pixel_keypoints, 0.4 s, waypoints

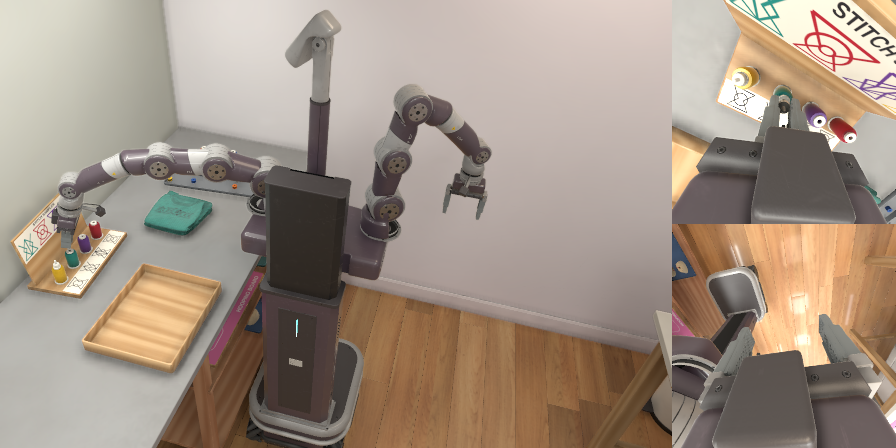R 400 -41 1743, -7 77 63, 97 20 -14, 94. L -856 57 1739, -33 76 56, -16 -63 76, 16. Base. Camera 1316, 7 -77 -63

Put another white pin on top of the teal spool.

R632433500606474500642485500 L235487505234525503232534507 B500500500
